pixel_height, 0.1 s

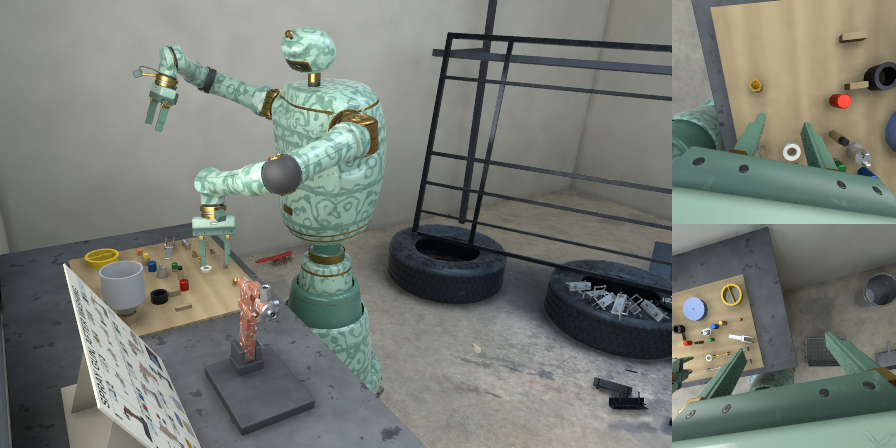R -559 354 1658, -30 94 -19, -53 0 85, 110. L -302 646 1296, 6 97 -25, -98 0 -20, 50. Base. Camera 708, 2 37 93, 100 -4 0

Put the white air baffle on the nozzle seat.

R153123354 L210255066499487500500 B500500500
